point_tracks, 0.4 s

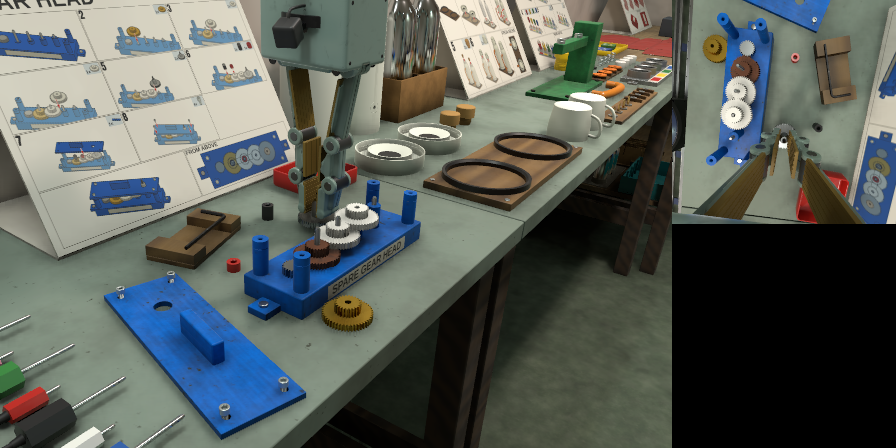R -21 -36 759, -4 91 42, -81 -28 52, 15. Base. Camera 331, 4 -91 -42
0: (320.4, 97.7, 0.708)
1: (329.1, 197.4, 0.750)
2: (306.8, 190.4, 0.768)
base: (0.000, 0.000, 0.000)

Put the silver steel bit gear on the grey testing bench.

0: (320.9, 103.1, 0.710)
1: (327.2, 201.5, 0.754)
2: (309.1, 195.6, 0.768)
